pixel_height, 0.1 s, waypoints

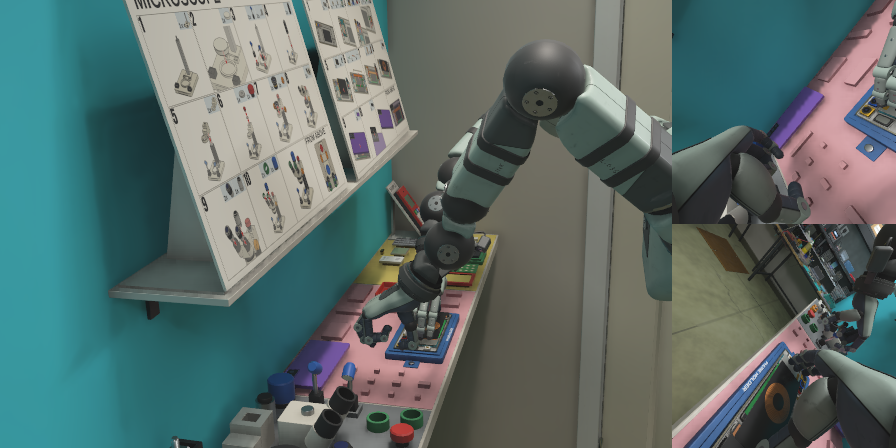R 140 564 1272, -7 100 0, -27 -2 -96, 81, tips 12 -21 97, 18 98 99, 3 99 100, -12 102 96. L 52 528 1101, 0 100 0, 96 0 -30, 21, tips 13 -16 91, 14 -62 92, 5 -36 62, -9 -34 55. Base. Camera 591, -1 28 96, 100 5 0

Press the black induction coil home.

R431320030500500501500t500500500i500503498m500502499r500501500 L386349062500501500501t500500500i500500501m500500500r500500500 B500500500
